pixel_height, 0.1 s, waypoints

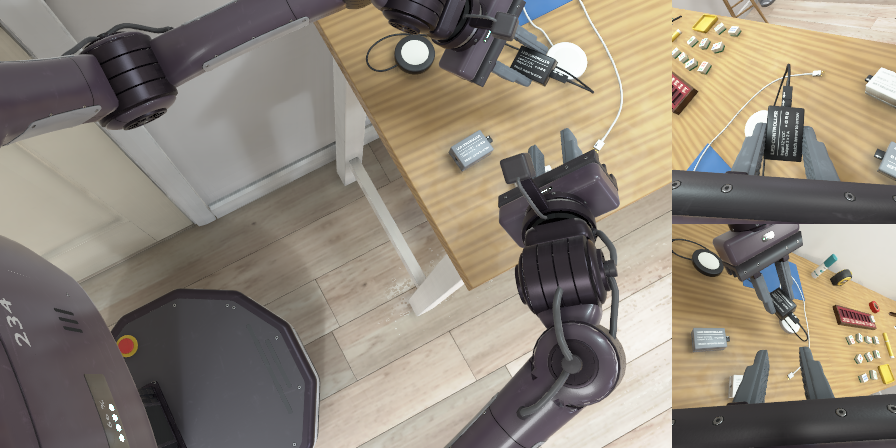R 240 691 255, 20 56 80, 73 -63 26, 30. L 246 768 404, 78 62 -8, -42 43 -80, 34. Camera 860, -1 97 24, 100 1 0

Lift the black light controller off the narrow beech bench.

R552146168 L534061095512532495466
